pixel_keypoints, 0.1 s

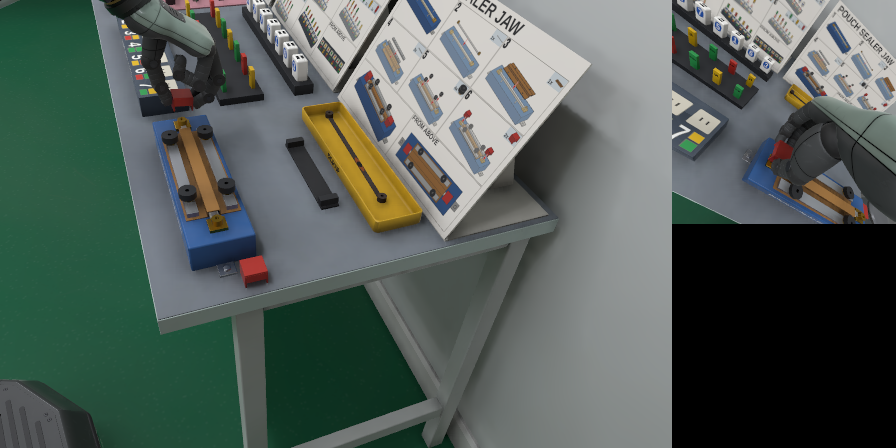R -246 -206 877, -17 75 64, 91 -13 38, 25, tips 19 35 148, 31 78 150, 8 79 149, -14 51 68. Base. Camera 1361, 7 -73 -68

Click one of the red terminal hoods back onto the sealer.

R346212507337322508355320502t504533488i498483494m499484494r500500500 B500500500
